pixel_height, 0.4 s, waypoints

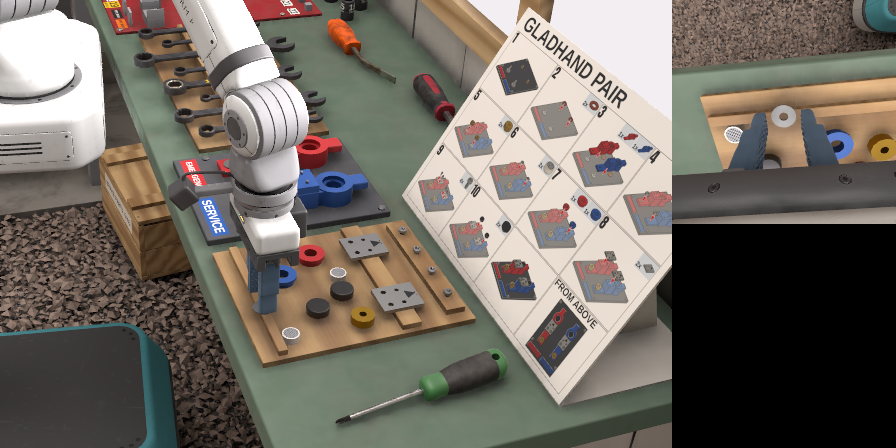R -43 735 919, 0 100 0, -34 0 94, 30. Base. Camera 775, 3 57 82, 100 -5 0

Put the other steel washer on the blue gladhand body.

R261301025500500500500 B500500500
